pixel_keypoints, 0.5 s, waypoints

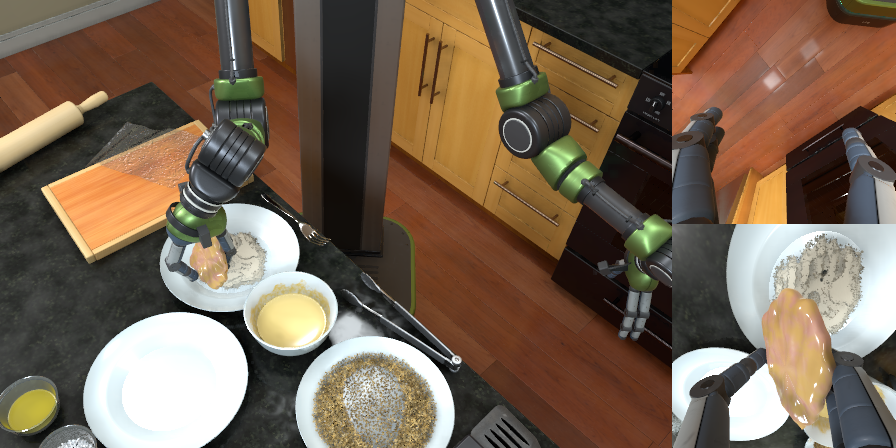R -213 72 1018, -1 67 75, 88 -34 32, 19, tips 0 -25 146, 12 13 146, -12 9 146. L 579 158 1252, -1 66 75, 7 -75 66, 126, tips 0 75 145, 12 -74 147, -12 -74 147. Camera 1809, 1 -67 -75

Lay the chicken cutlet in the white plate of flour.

R376460555377537550394525550t500502500i500498499m500500500 L804560500774572500790660500
